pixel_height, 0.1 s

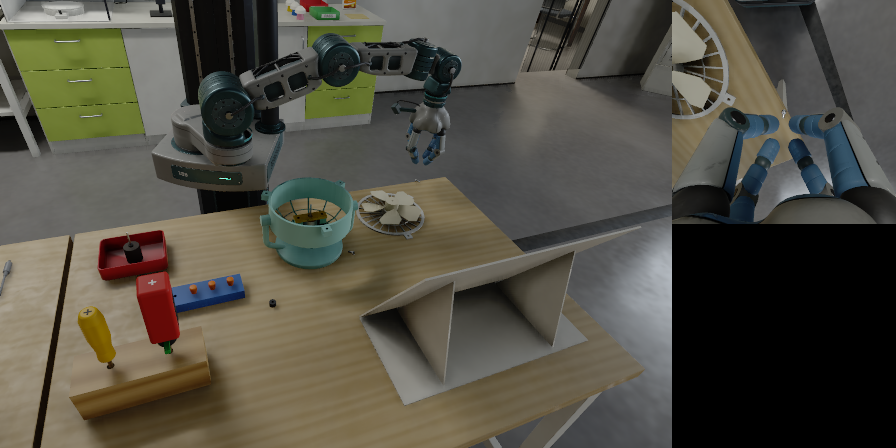R 293 566 1044, 0 100 0, 78 0 63, 24, tips 0 -21 157, 21 0 157, 0 21 157, -21 0 158. Base. Camera 654, 5 62 78, 100 -8 0

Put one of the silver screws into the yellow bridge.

R420155088500500500505t500496502i505500502m500504502r494500502 B500500500
